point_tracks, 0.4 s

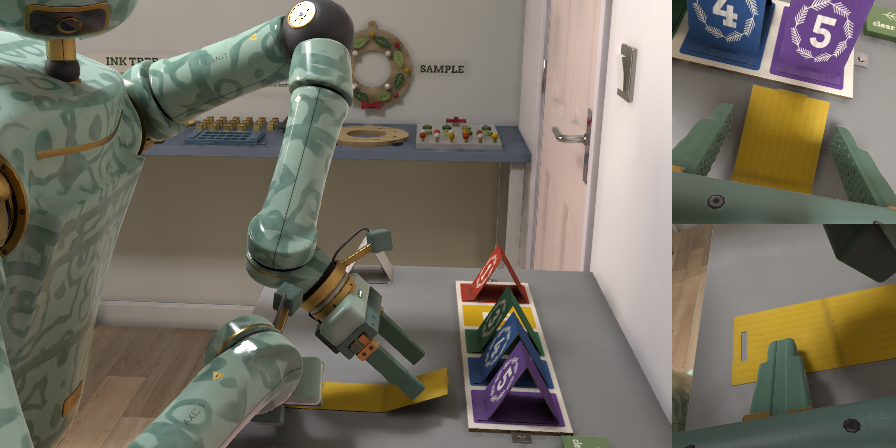R -64 194 1061, 7 30 95, 100 2 -8, 0. L 88 168 1066, 73 68 13, -9 29 -95, 79. Base. Camera 1200, 0 -96 -29
0: (265.3, 376.4, 0.947)
1: (271.2, 390.7, 1.062)
2: (288.4, 391.3, 1.060)
10: (336.2, 299.2, 1.050)
11: (410.4, 387.3, 1.019)
12: (411.5, 349.8, 1.113)
base: (0.000, 0.000, 0.000)

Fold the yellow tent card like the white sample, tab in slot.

0: (265.9, 379.4, 0.948)
1: (271.3, 394.8, 1.063)
2: (288.5, 395.6, 1.061)
10: (387.8, 281.9, 1.039)
11: (427.1, 392.0, 1.020)
12: (426.8, 353.8, 1.114)
